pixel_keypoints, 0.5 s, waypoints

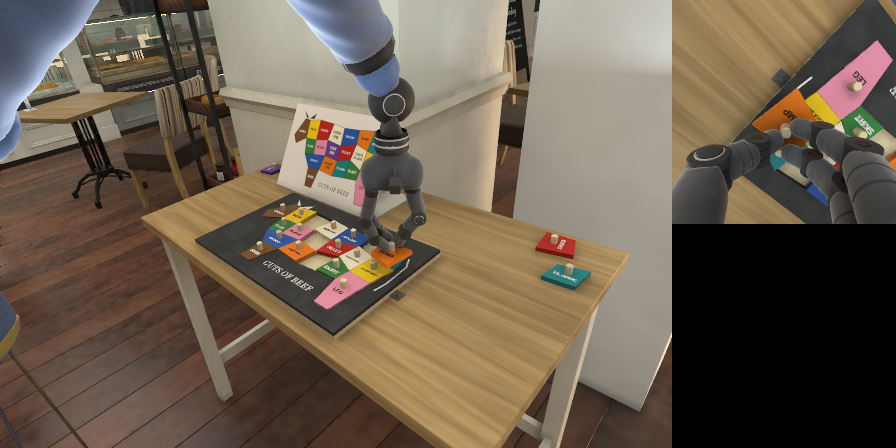R 110 26 815, 7 88 47, -99 1 12, 1, tips 0 -12 177, 15 15 179, -15 8 177. Base. Camera 529, -10 -86 -49

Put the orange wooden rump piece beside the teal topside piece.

R539414610544491604537492602t500505499i500495498m500500500 B500500500
